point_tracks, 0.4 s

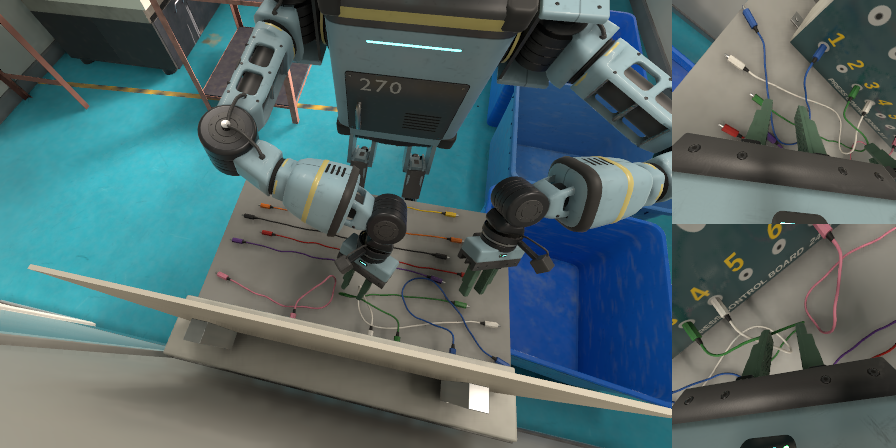R 39 143 676, -25 73 63, -80 -52 29, 30. L 288 135 642, -15 84 52, -94 4 -33, 30. Base. Camera 765, -3 -43 -90
0: (370.3, 251.1, 0.600)
1: (362.0, 294.3, 0.669)
2: (343.5, 281.0, 0.683)
10: (495.9, 241.1, 0.579)
11: (462.2, 288.5, 0.634)
12: (481.1, 286.0, 0.650)
base: (0.000, 0.000, 0.000)

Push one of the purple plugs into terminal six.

0: (336.7, 239.2, 0.617)
1: (324.2, 279.3, 0.690)
2: (311.8, 262.3, 0.708)
10: (484.0, 239.2, 0.592)
11: (463.9, 287.9, 0.650)
12: (479.8, 278.7, 0.670)
